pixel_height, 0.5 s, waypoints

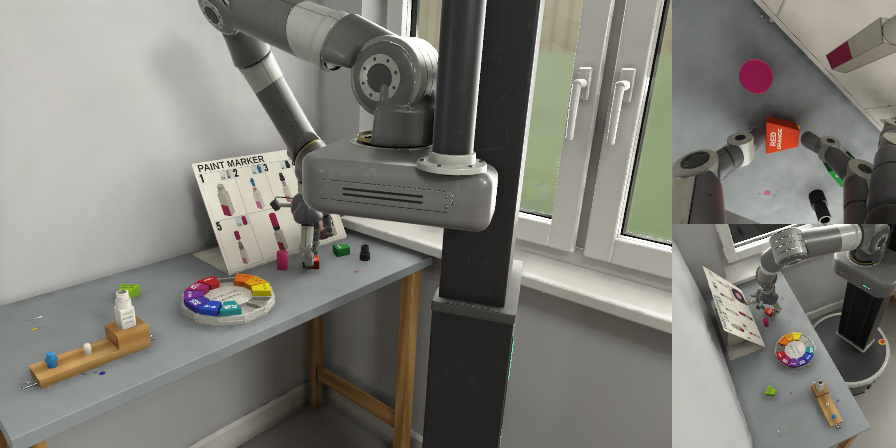R -60 507 1281, 2 99 10, 15 -10 98, 44, tips 0 -36 175, 30 120 161, 0 31 177, -30 120 161. Camera 541, 0 31 95, 100 -1 0

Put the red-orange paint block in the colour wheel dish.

R311254032500500500480t500505500i500505496m500496501r500504496
